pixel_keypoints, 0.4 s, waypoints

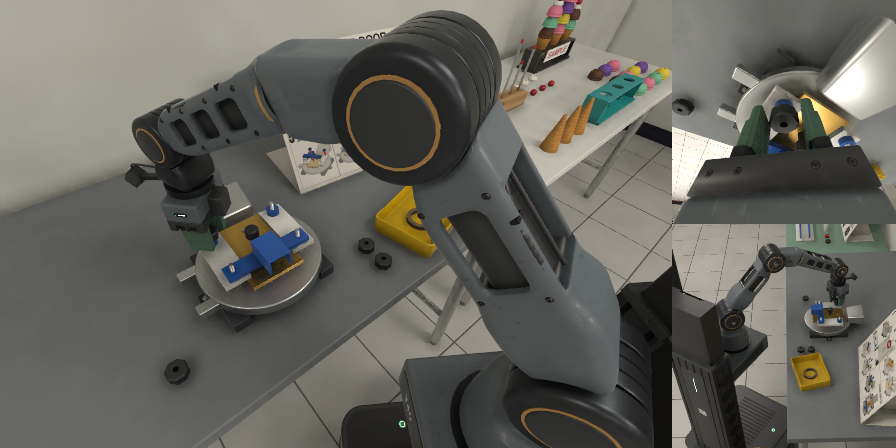R -216 14 588, -2 70 71, 11 -71 70, 40. Base. Camera 529, 2 -70 -71

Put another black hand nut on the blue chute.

R347409462363520466373480469 B500500500
